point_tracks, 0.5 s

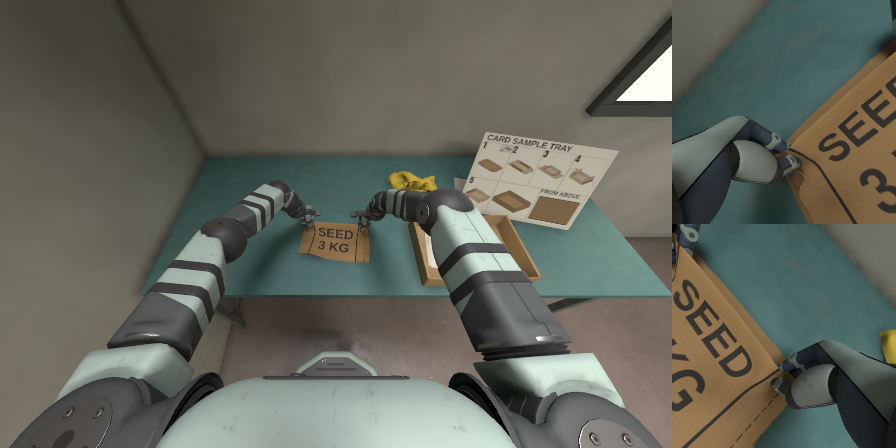R 99 23 860, -15 82 55, -6 -57 82, 0, tips 15 41 101, 20 50 106, 4 45 105, -11 40 102. L -99 6 874, 15 78 61, -10 63 -77, 0, tips 16 -37 103, 19 -45 106, 4 -35 103, -11 -38 102. Base. Head 0 55. Camera 1547, 0 -57 -82
0: (368.4, 201.6, 0.794)
1: (361.5, 230.7, 0.852)
2: (360.7, 227.6, 0.868)
3: (0.015, 0.041, 0.101)
4: (0.020, 0.050, 0.106)
5: (0.004, 0.045, 0.105)
6: (-0.011, 0.040, 0.102)
10: (301.9, 198.3, 0.800)
11: (308.9, 226.2, 0.866)
12: (309.9, 222.9, 0.881)
13: (0.016, -0.037, 0.103)
14: (0.019, -0.045, 0.106)
15: (0.004, -0.035, 0.103)
16: (-0.011, -0.038, 0.102)
base: (0.000, 0.000, 0.000)
head: (0.000, 0.959)

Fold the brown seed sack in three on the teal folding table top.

0: (368.4, 199.8, 0.798)
1: (361.4, 228.9, 0.856)
2: (360.6, 225.9, 0.872)
3: (0.019, 0.071, 0.079)
4: (0.015, 0.021, 0.091)
5: (0.004, 0.033, 0.098)
10: (302.0, 197.9, 0.797)
11: (309.2, 225.2, 0.866)
12: (310.1, 221.8, 0.881)
13: (0.020, -0.074, 0.076)
14: (0.014, -0.014, 0.088)
15: (0.005, -0.025, 0.097)
16: (-0.011, -0.039, 0.102)
